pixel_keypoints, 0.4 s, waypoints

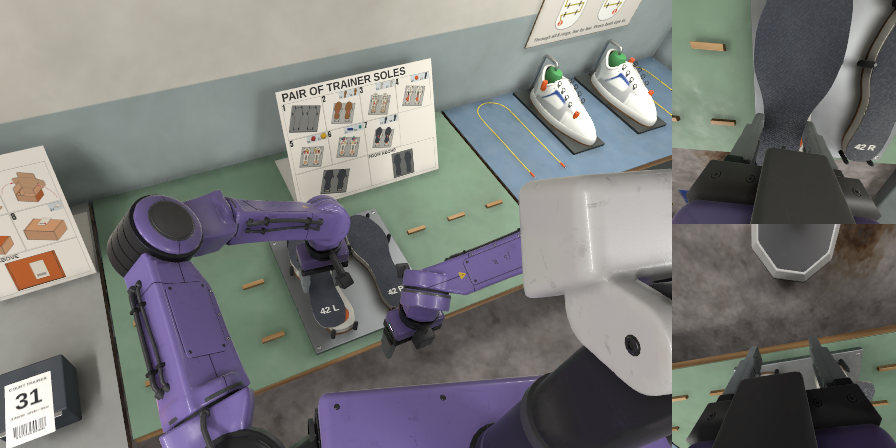R 135 233 942, -5 60 79, -92 28 -28, 68. L -33 122 1021, -6 62 78, 95 -19 23, 56. Base. Camera 968, 5 -61 -79

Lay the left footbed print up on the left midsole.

R579634500 L493536523504576522476590522 B500500500
